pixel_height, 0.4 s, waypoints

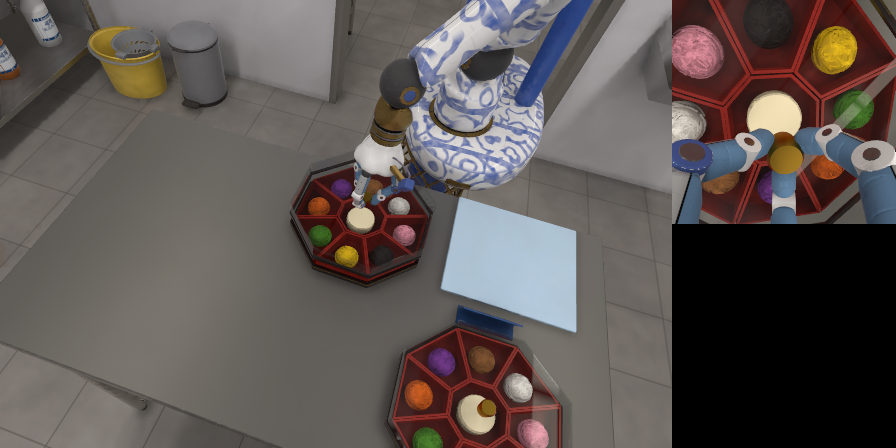R 107 656 512, -11 98 -14, -99 -9 10, 18, tips 0 -16 146, 15 9 146, -15 8 146. Base. Camera 757, 6 83 56, 100 -7 0

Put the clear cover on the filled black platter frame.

R364202083500500500485t500524486i469482477m530484478
